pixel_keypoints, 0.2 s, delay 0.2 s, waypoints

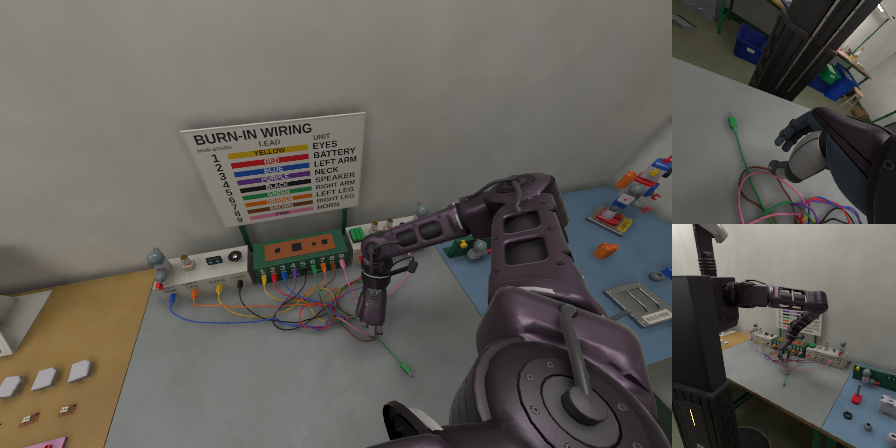R 100 240 604, 11 68 73, -25 73 -64, 19, tips 12 23 104, 20 55 105, 6 55 105, -9 33 56, -18 33 50. Base. Head -28 46. Camera 713, 0 -69 -72

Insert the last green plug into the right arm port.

R568636473568662465557685466t500500500i500501500m500500500r500500500l500500500 B500500500 E497500
